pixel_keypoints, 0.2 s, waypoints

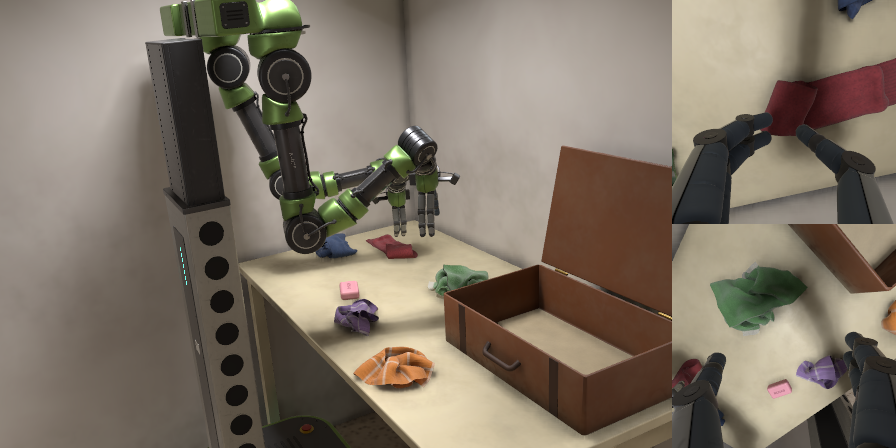R 253 -10 1764, 15 93 34, -29 37 -88, 126, tips 0 -75 146, 12 74 147, -12 74 147. L 206 19 2190, 9 94 32, -5 -32 95, 26, tips 0 22 146, 12 -21 146, -12 -21 146. Base. Camera 815, -9 -95 -31

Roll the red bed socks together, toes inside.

R589429500t500500500i500499501m500500500 L561466495562512501563521497t500503500i500497500m500497500 B500500500
